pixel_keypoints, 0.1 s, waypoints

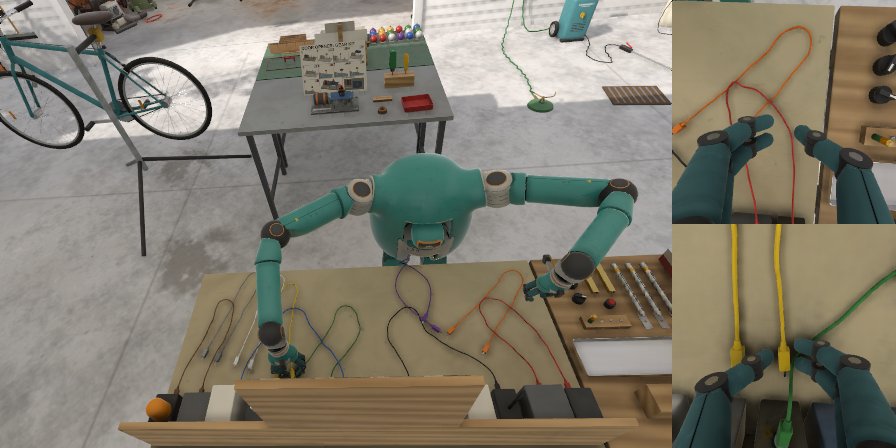R -144 479 1170, 17 73 66, 97 -25 3, 22, tips 0 -20 145, 12 19 146, -12 19 146. L 631 222 1127, 5 49 87, 100 -2 -4, 22, tips 0 20 145, 12 -19 146, -12 -19 146. Base. Camera 2038, -10 -67 -74

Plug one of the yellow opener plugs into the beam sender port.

R445691501448720501462714501t500500500i500501500m500500500 L716584501704604501693604501t500501500i500500500m500501500 B500500500
